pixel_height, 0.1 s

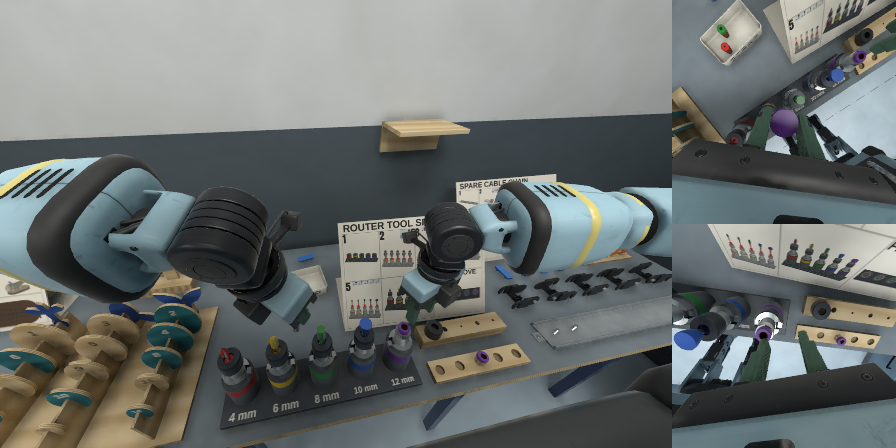R 174 416 272, 0 100 1, 85 0 52, 40. L -70 329 219, 17 95 26, 81 2 -58, 33. Base. Head -10 36. Camera 605, 0 58 81, 100 0 0

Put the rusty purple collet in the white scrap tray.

R408317185500507500500 L293309275500500500468 B500500500
